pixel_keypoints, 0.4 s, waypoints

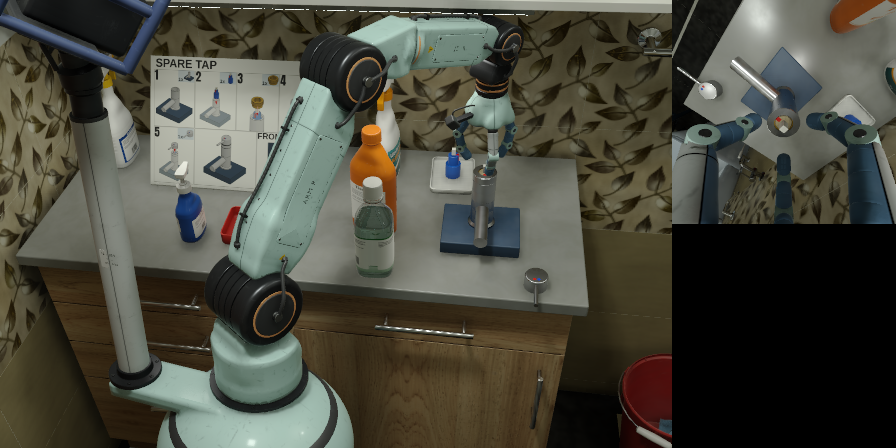R 295 -131 1498, 6 76 64, -2 -64 77, 58, tips 0 -37 147, 32 18 147, -32 18 147. Camera 1069, -6 -77 -64

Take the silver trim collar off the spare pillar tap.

R651344515650439513643402516t500500500i500500500m500501500
